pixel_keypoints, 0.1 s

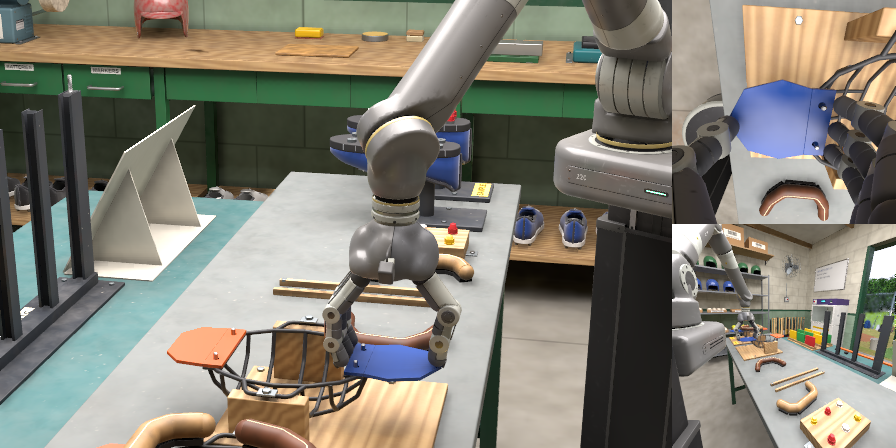R 72 159 1460, -1 95 32, -98 -8 19, 98, tips 0 -61 176, 30 60 178, 0 60 179, -30 60 178. Base. Camera 746, 0 -95 -32

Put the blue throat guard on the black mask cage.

R556552500601688500508673500t500496500i500501500m500501500r500501500
